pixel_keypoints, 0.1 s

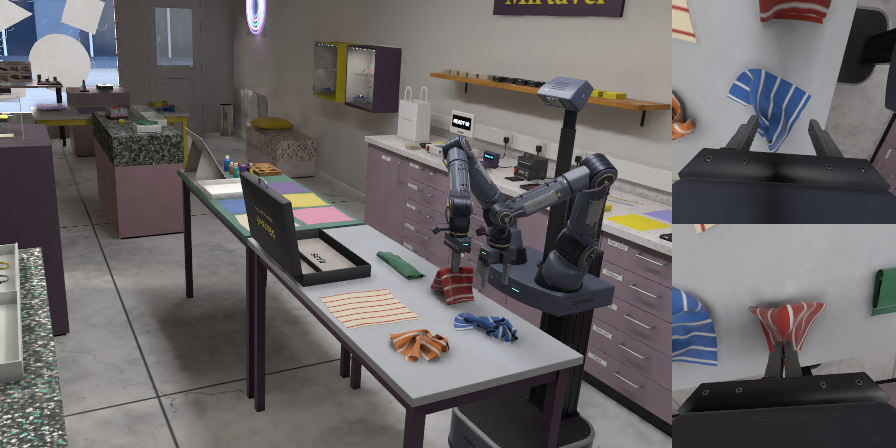R 416 154 2261, -4 95 30, -30 -30 91, 3. L 508 186 2070, -4 95 31, 90 -10 42, 72. Base. Camera 1774, 4 -95 -30

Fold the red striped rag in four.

R622511494621562492616556496 L661532500 B500500500
